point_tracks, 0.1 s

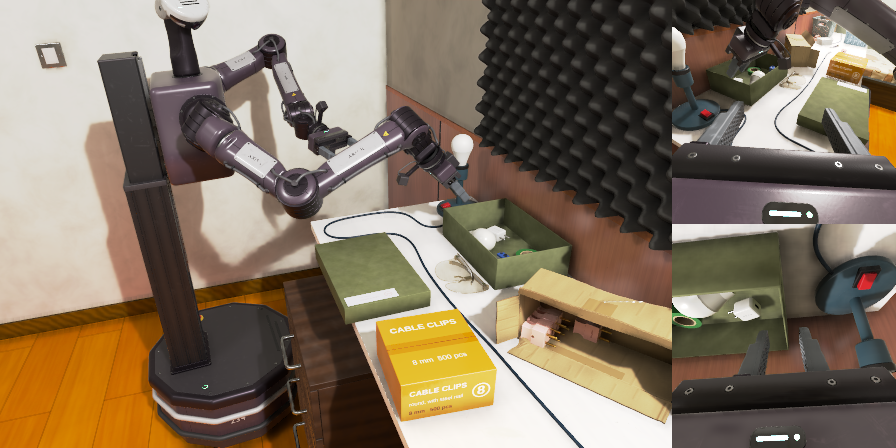R 323 -79 1282, 65 61 46, -23 -42 88, 34. L 37 -193 1370, 63 49 -60, -78 33 -54, 90. Camera 1388, -7 -89 -45
0: (433.7, 161.8, 1.227)
1: (464.2, 196.4, 1.259)
2: (454.9, 188.8, 1.306)
10: (321.8, 136.4, 1.443)
11: (332.8, 158.3, 1.341)
12: (363.1, 148.4, 1.400)

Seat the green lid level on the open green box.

0: (433.8, 163.1, 1.229)
1: (464.4, 197.6, 1.260)
2: (455.1, 189.9, 1.307)
